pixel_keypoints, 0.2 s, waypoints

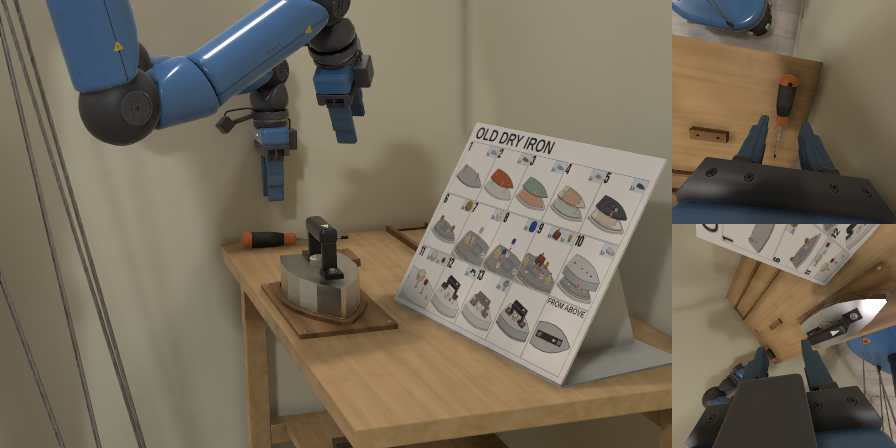R 21 -150 1642, 17 67 72, -21 74 -64, 48. L -116 -59 2067, 3 97 22, -24 -21 95, 42. Base. Camera 1296, -3 -98 -22

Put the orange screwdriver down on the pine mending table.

done
